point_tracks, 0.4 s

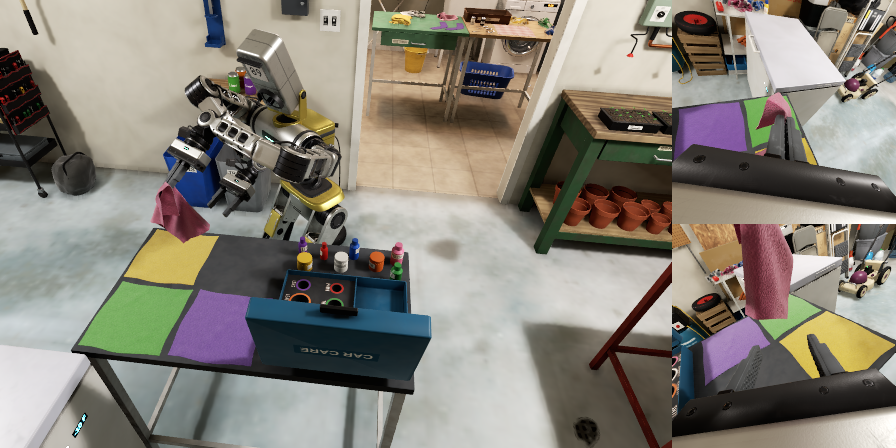R -387 -51 1353, -55 76 -34, -81 -40 42, 63. L -463 -112 1142, -50 85 -17, -83 -42 37, 2. Base. Camera 1040, 4 -76 -65
0: (240.8, 181.2, 1.394)
1: (226.7, 212.5, 1.335)
2: (209.2, 202.8, 1.371)
10: (192.8, 147.6, 1.162)
11: (165.9, 181.3, 1.146)
12: (171.3, 184.3, 1.138)
base: (0.000, 0.000, 0.000)

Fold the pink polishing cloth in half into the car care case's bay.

0: (240.8, 181.2, 1.394)
1: (227.0, 212.7, 1.335)
2: (208.9, 202.6, 1.371)
10: (188.4, 146.0, 1.149)
11: (164.8, 182.2, 1.142)
12: (170.3, 185.1, 1.137)
